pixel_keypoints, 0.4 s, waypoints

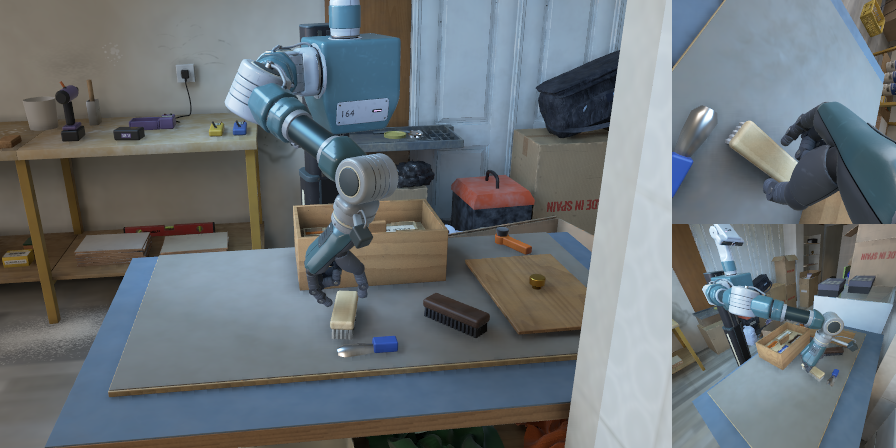R 13 119 1051, 34 77 54, -94 27 21, 28, tips 15 17 124, 15 77 126, 7 44 75, -10 40 66, -21 39 60. Base. Camera 557, -2 -93 -36

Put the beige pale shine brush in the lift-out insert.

R481545509515622510499627506t500506500i500491500m500500500r500500500l500500500 B500500500
